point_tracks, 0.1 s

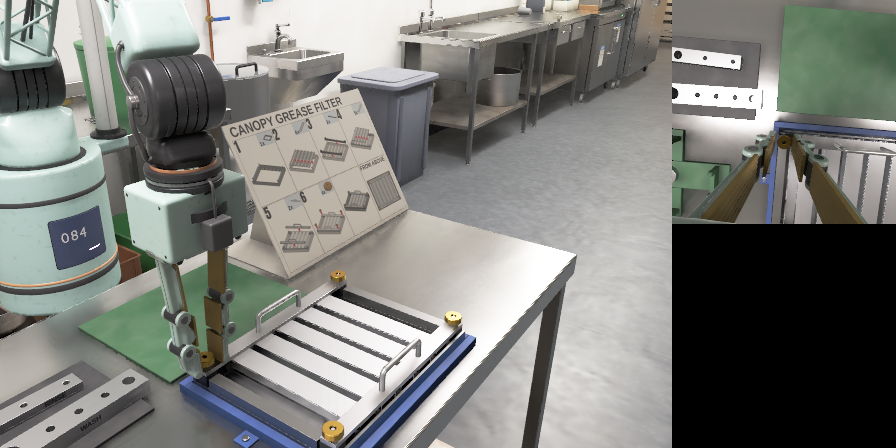R -175 168 811, 0 91 41, 65 -31 70, 32. Base. Camera 1422, 0 -91 -41
0: (194.4, 269.5, 0.763)
1: (187.1, 358.5, 0.793)
2: (218.5, 340.4, 0.830)
base: (0.000, 0.000, 0.000)

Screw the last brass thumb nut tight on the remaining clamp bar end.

0: (194.3, 269.4, 0.763)
1: (189.9, 361.8, 0.787)
2: (215.5, 337.3, 0.836)
